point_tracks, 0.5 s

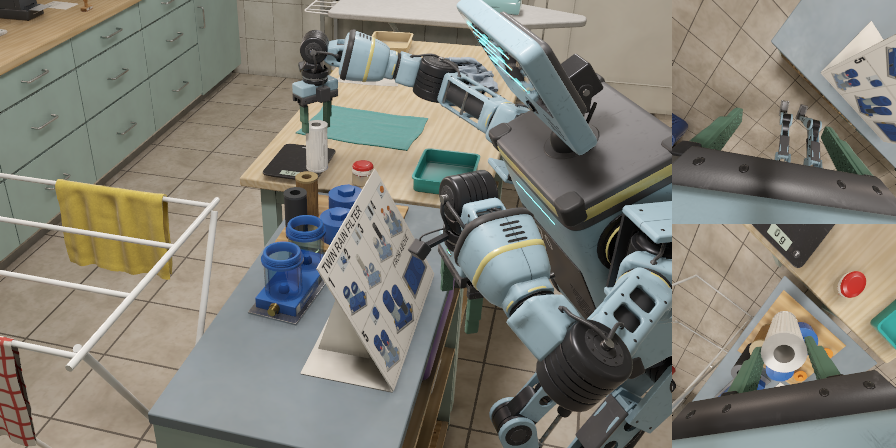R -52 -257 2060, 0 87 50, 81 -30 51, 57. L 205 134 1322, 1 86 51, -21 -50 84, 110. Base. Camera 1876, -1 -86 -51
0: (314.3, 80.0, 2.000)
1: (302.9, 127.6, 2.040)
2: (327.1, 120.7, 2.079)
10: (463.2, 242.4, 1.261)
11: (445.1, 281.3, 1.377)
12: (471.8, 326.9, 1.268)
base: (0.000, 0.000, 0.000)

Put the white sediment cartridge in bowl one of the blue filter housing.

0: (309.0, 73.6, 1.920)
1: (299.6, 122.6, 1.964)
2: (320.5, 116.7, 1.996)
10: (463.2, 242.4, 1.261)
11: (445.1, 281.3, 1.377)
12: (471.8, 326.8, 1.268)
